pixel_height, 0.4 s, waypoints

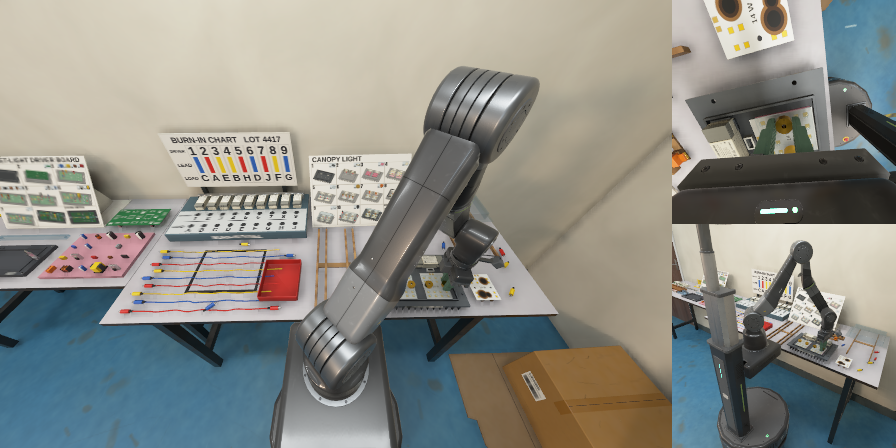R 357 652 379, -1 100 0, -13 0 -99, 22. Base. Head 0 45. Camera 709, 0 71 71, 100 0 0

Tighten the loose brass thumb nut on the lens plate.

R445282058500595500491 B500500500
